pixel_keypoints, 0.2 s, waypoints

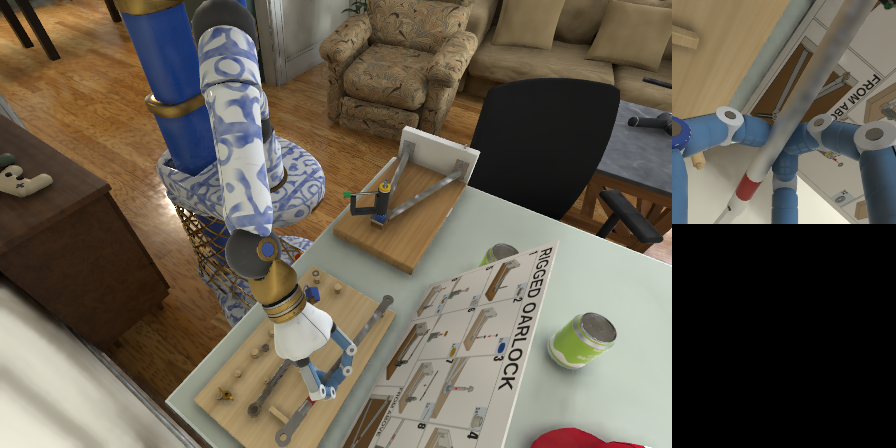R -2 252 527, 44 86 27, 70 -13 -70, 5, tips 0 -18 132, 5 4 132, -5 4 132. Base. Camera 1407, 2 -67 -74

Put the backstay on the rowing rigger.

R475597480500691482514696475t500516490i480488481m519488482 B500500500
